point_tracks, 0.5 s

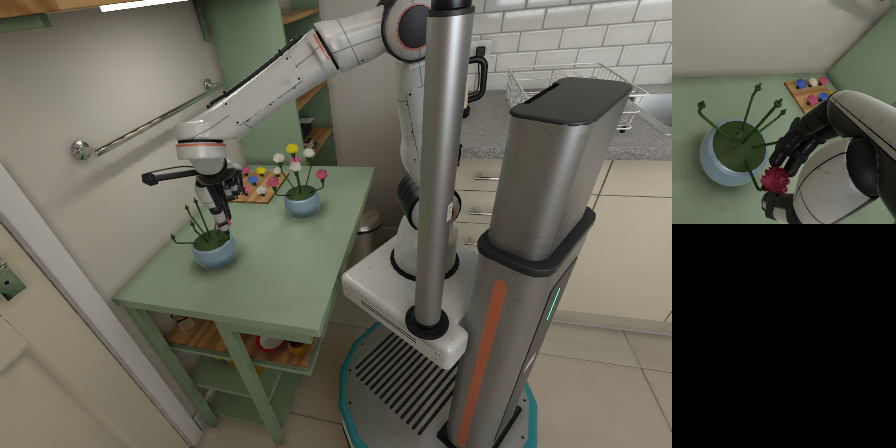R -292 -11 875, 9 80 59, -35 -53 77, 29, tips 22 39 177, 34 91 178, 9 90 178, -14 61 79, -31 59 72. Base. Camera 633, -11 -81 -58
0: (207.4, 177.9, 0.804)
1: (223.0, 223.9, 0.856)
2: (221.2, 213.9, 0.894)
3: (0.022, 0.039, 0.177)
4: (0.034, 0.091, 0.178)
5: (0.009, 0.090, 0.178)
6: (-0.014, 0.061, 0.079)
7: (-0.031, 0.059, 0.072)
base: (0.000, 0.000, 0.000)

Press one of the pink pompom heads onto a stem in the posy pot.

0: (210.3, 185.0, 0.815)
1: (225.2, 228.4, 0.872)
2: (223.8, 221.3, 0.899)
3: (0.025, 0.066, 0.168)
4: (0.031, 0.076, 0.174)
5: (0.009, 0.077, 0.173)
6: (-0.015, 0.061, 0.080)
7: (-0.030, 0.059, 0.072)
base: (0.000, 0.000, -0.001)
